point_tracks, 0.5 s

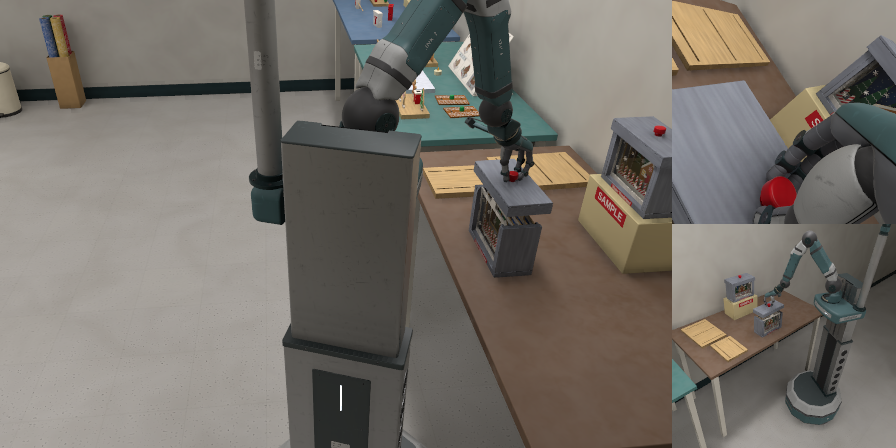R 459 -127 1539, 0 84 54, 86 -28 43, 21, tips 15 28 124, 22 63 126, 4 64 125. Base. Camera 974, 0 -84 -54
0: (519.3, 131.6, 1.474)
1: (505.6, 176.0, 1.531)
2: (517.1, 172.3, 1.548)
3: (0.015, 0.028, 0.124)
4: (0.022, 0.063, 0.126)
5: (0.004, 0.064, 0.125)
base: (0.000, 0.000, 0.000)

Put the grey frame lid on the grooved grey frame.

0: (519.3, 131.3, 1.474)
1: (507.8, 175.1, 1.534)
2: (515.1, 172.7, 1.545)
3: (0.016, 0.042, 0.120)
4: (0.021, 0.054, 0.123)
5: (0.004, 0.059, 0.124)
base: (0.018, 0.000, -0.038)
